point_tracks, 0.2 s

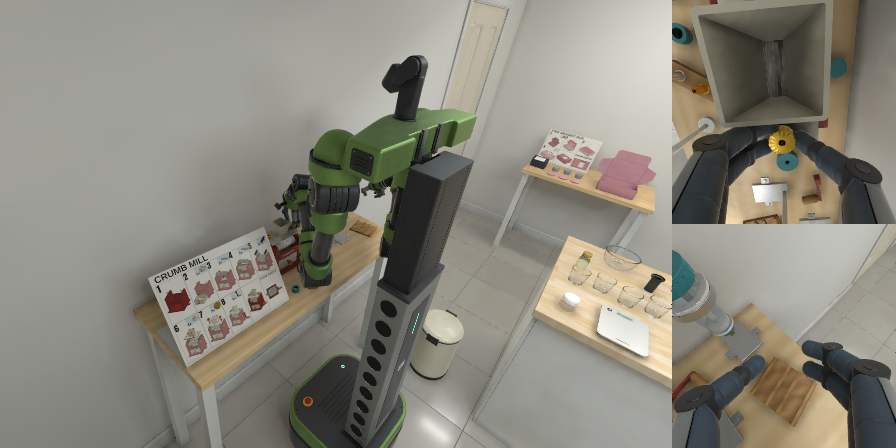R 176 -151 1742, -20 29 94, 98 0 20, 36, tips 0 -27 145, 12 26 146, -12 26 146. L -193 1 1479, -11 84 54, -65 -47 60, 15, tips 0 17 144, 12 -14 146, -12 -16 146. Base. Camera 981, 11 -84 -53
0: (377.3, 183.5, 1.630)
1: (364.6, 192.9, 1.737)
2: (375.2, 193.2, 1.748)
3: (0.000, -0.027, 0.145)
4: (0.012, 0.026, 0.146)
5: (-0.012, 0.026, 0.146)
10: (291.0, 198.7, 1.415)
11: (287.6, 221.4, 1.490)
12: (292.2, 225.2, 1.469)
13: (0.000, 0.017, 0.144)
14: (0.012, -0.014, 0.146)
15: (-0.012, -0.016, 0.146)
base: (0.000, 0.000, 0.000)

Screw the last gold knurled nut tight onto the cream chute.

0: (377.3, 183.5, 1.630)
1: (364.6, 192.9, 1.736)
2: (375.2, 193.2, 1.748)
4: (0.012, 0.025, 0.146)
10: (290.9, 198.6, 1.414)
11: (287.3, 221.0, 1.490)
12: (292.4, 225.2, 1.467)
13: (0.000, 0.019, 0.144)
14: (0.012, -0.017, 0.146)
15: (-0.012, -0.019, 0.146)
